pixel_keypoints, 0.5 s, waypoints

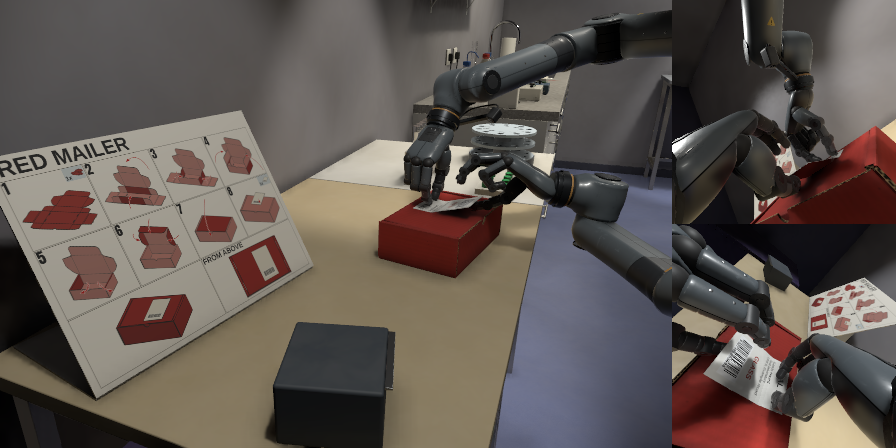R 183 -54 1014, 2 92 38, -68 29 -67, 8, tips 17 28 122, 25 61 122, 6 44 72, -13 40 64. L 249 -62 952, -86 42 28, 48 85 20, 42, tips 17 -17 124, 26 -75 125, 6 -75 125, -13 -41 66. Base. Camera 404, -1 -93 -36

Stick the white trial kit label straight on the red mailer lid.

R594375502598460506586468497t499492502i501513504m500500503r500500503 L715409488657474488644435489t500499500i500500500m500500500r500500500 B500500500
